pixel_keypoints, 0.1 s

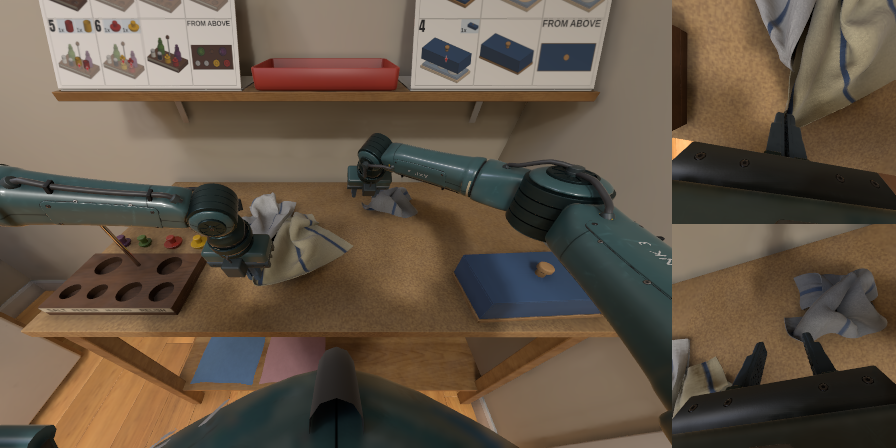R 85 -94 679, 0 29 96, 100 1 0, 51. L -178 109 490, 0 62 79, 100 1 0, 2. Base. Head 0 41. Camera 512, 0 -75 -66

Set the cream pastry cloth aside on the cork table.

R533426489514458486538457491 L399528500422573500415573500 B500500500
